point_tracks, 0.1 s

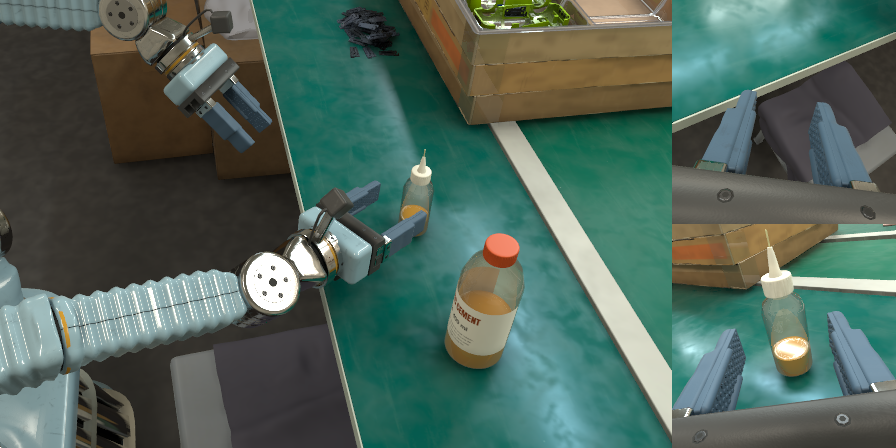R 72 -19 916, 70 -41 59, 71 51 -48, 66. L -119 -130 1025, 67 70 25, -40 63 -67, 43. Camera 1435, 4 -72 -69
0: (324.8, 248.5, 0.845)
1: (367.2, 190.8, 0.936)
2: (418.3, 225.0, 0.895)
10: (188.6, 66.2, 0.995)
11: (239.6, 142.7, 1.004)
12: (260.9, 118.4, 1.046)

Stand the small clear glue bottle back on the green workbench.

0: (292.2, 260.2, 0.805)
1: (339.7, 198.7, 0.897)
2: (391.9, 234.9, 0.856)
10: (188.6, 66.2, 0.995)
11: (239.7, 142.7, 1.004)
12: (260.9, 118.4, 1.046)
